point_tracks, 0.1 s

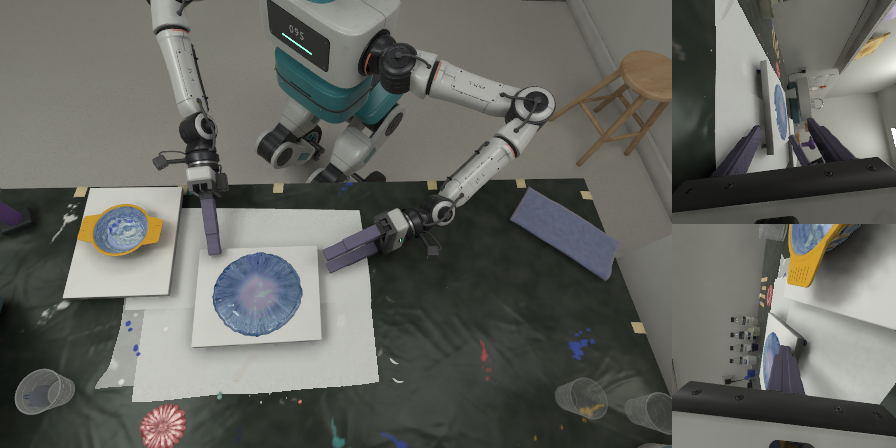R -258 54 798, 14 99 -3, -14 5 99, 0. L -10 77 792, -90 41 -13, -4 -38 -93, 85. Camera 809, 7 -42 -90
0: (206.1, 192.6, 0.802)
1: (212.6, 248.4, 0.788)
2: (214.4, 248.2, 0.808)
10: (380.8, 235.7, 0.808)
11: (329.1, 251.7, 0.743)
12: (331.6, 266.1, 0.841)

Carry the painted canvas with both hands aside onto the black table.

0: (206.4, 192.9, 0.803)
1: (213.0, 248.5, 0.790)
2: (214.7, 248.4, 0.809)
10: (376.1, 236.0, 0.807)
11: (324.0, 251.9, 0.743)
12: (327.0, 266.3, 0.840)
